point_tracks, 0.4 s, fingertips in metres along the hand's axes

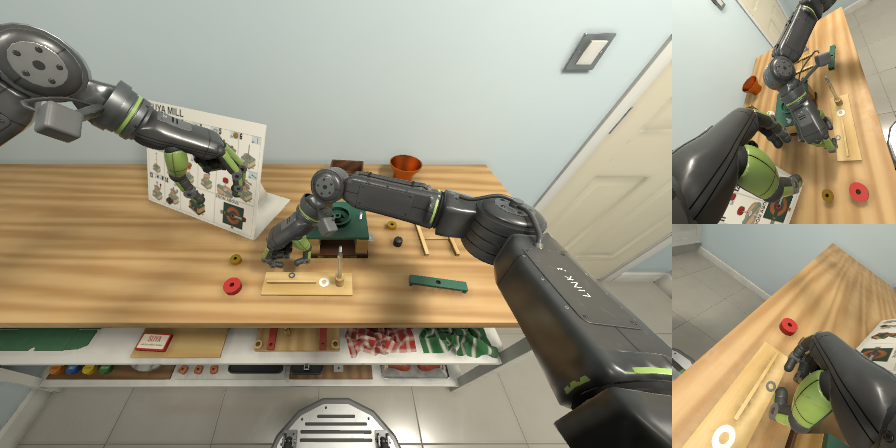R -108 100 548, 1 81 58, -99 9 -10, 12, tips 17 28 106, 18 66 108, 7 43 75, -10 40 66, -22 39 60. L -208 -55 412, 0 70 72, -90 31 -30, 44, tips 15 -17 124, 24 -76 125, 7 -77 126, -10 -40 66, -21 -39 59. Base. Head 0 46. Camera 501, 0 -70 -72
0: (281.2, 224.1, 0.478)
1: (295.6, 264.9, 0.550)
2: (281.8, 266.3, 0.547)
3 thumb: (0.017, 0.028, 0.106)
4 index: (0.018, 0.066, 0.108)
5 middle: (0.007, 0.043, 0.075)
6 ring: (-0.010, 0.040, 0.066)
7 little: (-0.022, 0.039, 0.060)
10: (184.6, 122.8, 0.326)
11: (196.5, 196.5, 0.402)
12: (235.1, 186.6, 0.421)
13 thumb: (0.015, -0.017, 0.124)
14 index: (0.024, -0.076, 0.125)
15 middle: (0.007, -0.077, 0.126)
16 ring: (-0.010, -0.040, 0.066)
17 little: (-0.021, -0.039, 0.059)
base: (0.000, 0.000, 0.000)
head: (0.001, 0.798)

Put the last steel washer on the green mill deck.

0: (282.7, 231.0, 0.488)
1: (296.8, 270.1, 0.560)
2: (283.3, 271.6, 0.557)
4 index: (0.018, 0.067, 0.108)
5 middle: (0.007, 0.044, 0.075)
7 little: (-0.021, 0.039, 0.060)
10: (184.8, 122.8, 0.326)
11: (196.6, 196.5, 0.402)
12: (235.3, 186.6, 0.421)
14 index: (0.024, -0.077, 0.125)
15 middle: (0.007, -0.077, 0.125)
head: (0.002, 0.798)
